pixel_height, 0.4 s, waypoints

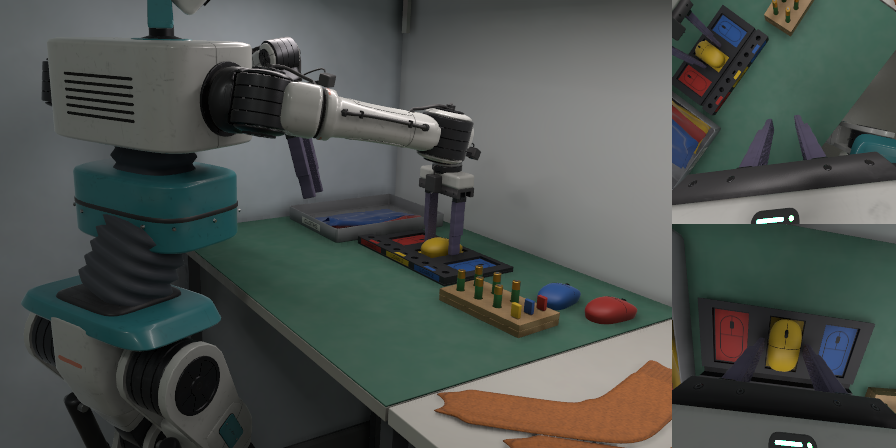R 244 448 1434, 0 100 0, 51 0 -86, 72. L -39 298 1289, 25 97 -7, -25 -1 -97, 39. Base. Camera 474, 1 27 96, 100 -2 0

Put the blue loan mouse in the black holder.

R442232051500500500505 L311188177 B500500500
